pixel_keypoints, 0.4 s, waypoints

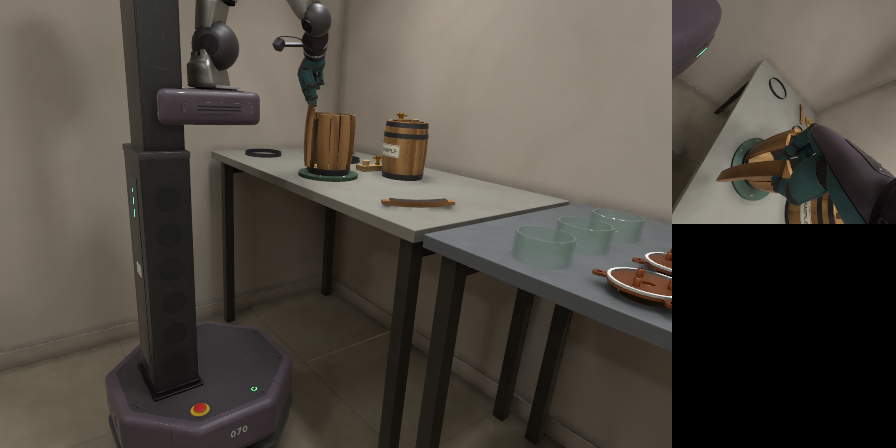R -70 -358 1259, 17 89 42, -38 -33 87, 9, tips 16 30 124, 17 62 126, 7 46 62, -11 43 56, -22 42 51. Base. Camera 1073, 6 -95 -29

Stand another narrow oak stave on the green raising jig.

R464255519473318534469316524t502521493i502479492m500500500r500500500l500500500 B500500500
